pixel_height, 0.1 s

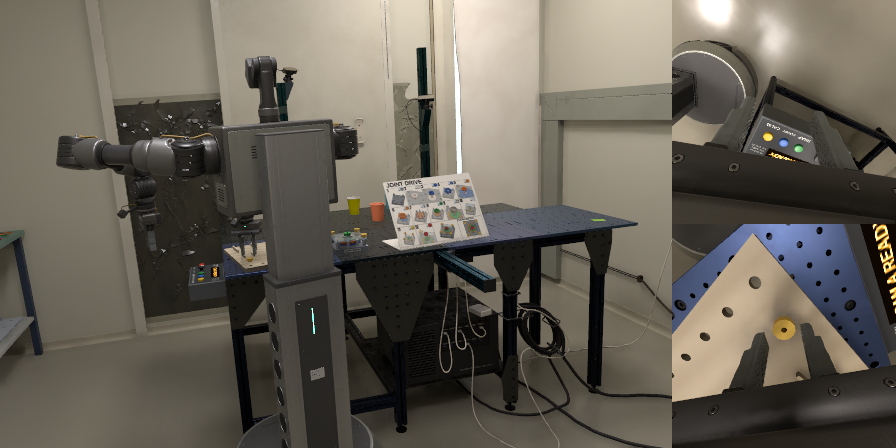R -380 517 2060, 0 100 1, -99 0 10, 36. L -693 426 1882, 2 100 0, -44 1 90, 60. Base. Camera 574, -1 20 98, 100 7 0

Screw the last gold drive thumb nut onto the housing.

R248256036500500500500 L151245148 B500500500
